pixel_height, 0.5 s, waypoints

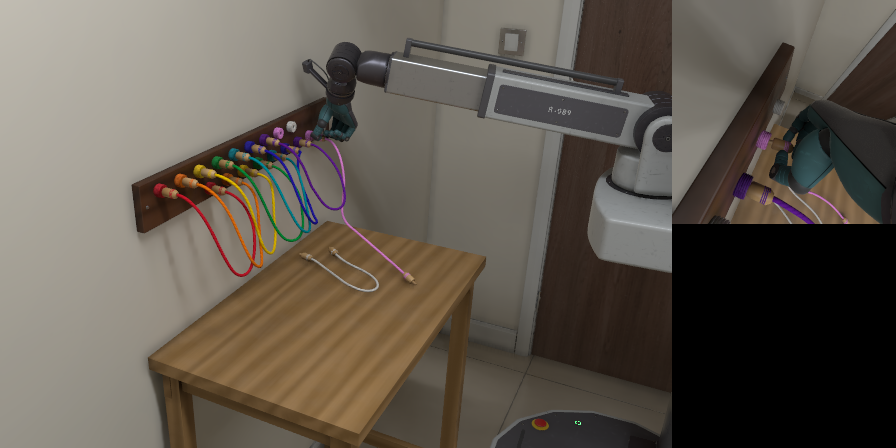R -33 519 1605, -47 88 -9, 47 34 82, 1, tips 17 32 104, 19 60 104, 7 36 87, -9 32 79, -18 32 70. Base. Camera 784, 0 42 91, 100 -1 0

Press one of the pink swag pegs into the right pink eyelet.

R319142265500500500499t502515492i503487491m500497494r500498494l502498494 B500500500
